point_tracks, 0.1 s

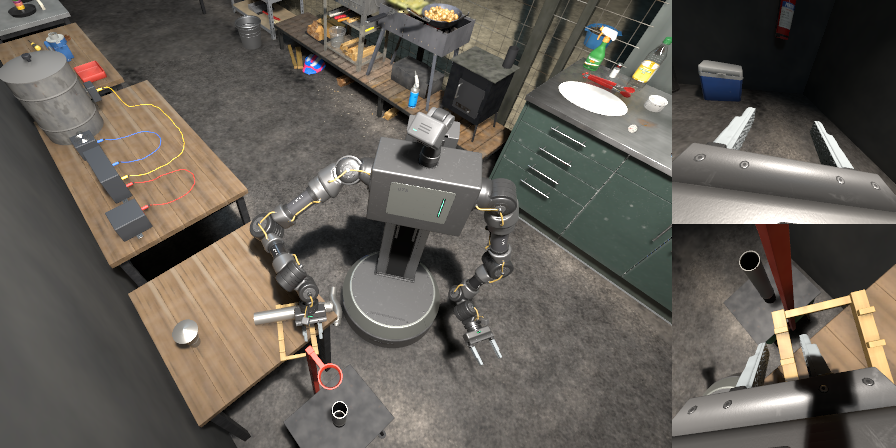R -84 415 1352, 9 92 39, -98 14 -11, 44. L 628 551 1494, 32 83 -46, -95 25 -20, 78. Base. Camera 2109, 0 -60 -80
0: (308.6, 308.2, 1.305)
1: (320.8, 333.5, 1.355)
2: (303.7, 336.5, 1.348)
10: (474.2, 329.4, 1.549)
11: (478.2, 361.5, 1.484)
12: (498.9, 353.8, 1.503)
base: (0.000, 0.000, 0.000)

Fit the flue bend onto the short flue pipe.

0: (309.3, 311.6, 1.314)
1: (321.0, 336.9, 1.363)
2: (304.7, 339.7, 1.356)
10: (474.2, 329.4, 1.549)
11: (478.2, 361.5, 1.484)
12: (498.9, 353.7, 1.503)
